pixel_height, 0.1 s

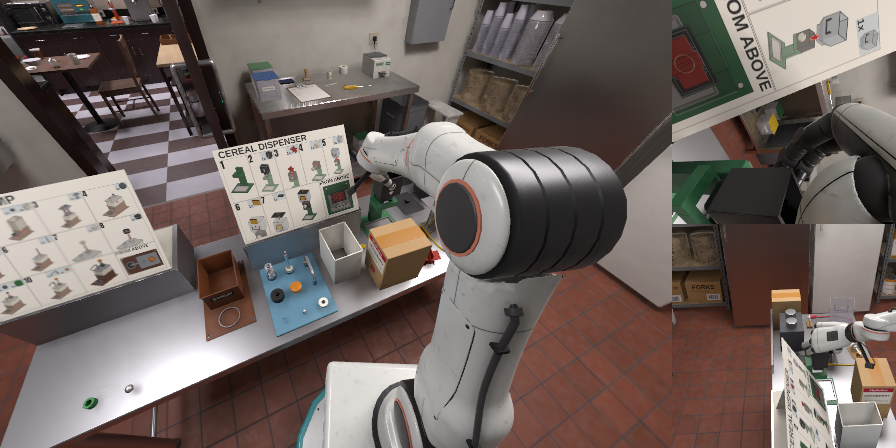R 170 521 707, 54 79 28, -41 -4 91, 52, tips 22 30 177, 34 102 178, 9 103 178, -15 61 79, -31 60 72. Base. Camera 778, 0 73 68, 100 0 0

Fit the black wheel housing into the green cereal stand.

R382179250500500500485t503534491i498483497m499482494r501500500l501500500 B500500500
